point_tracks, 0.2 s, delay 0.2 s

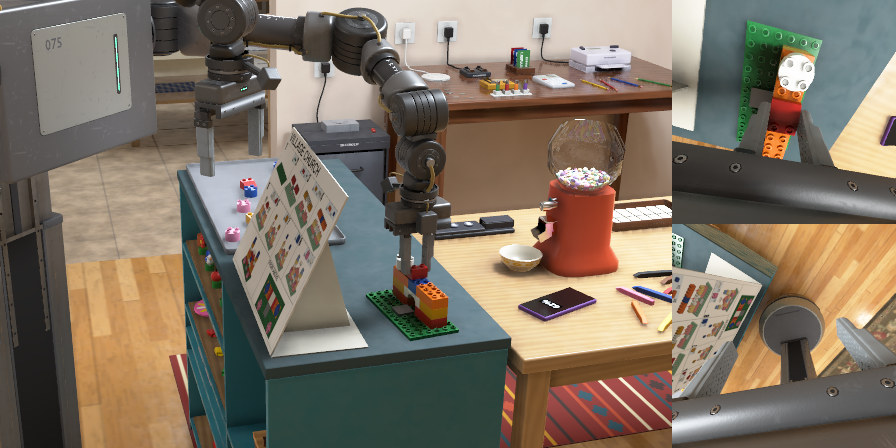R -154 -99 1477, -1 93 36, -51 30 -81, 110. L 145 76 1807, -1 94 35, 93 -12 35, 30. Base. Camera 803, 2 -93 -36
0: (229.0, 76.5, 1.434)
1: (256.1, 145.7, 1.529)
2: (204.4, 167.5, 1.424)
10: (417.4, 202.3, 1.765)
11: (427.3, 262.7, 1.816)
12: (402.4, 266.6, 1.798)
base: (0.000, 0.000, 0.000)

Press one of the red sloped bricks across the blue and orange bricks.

0: (231.6, 77.6, 1.433)
1: (258.3, 146.7, 1.529)
2: (206.7, 168.5, 1.424)
10: (417.9, 206.2, 1.766)
11: (419.8, 267.4, 1.813)
12: (409.9, 268.9, 1.806)
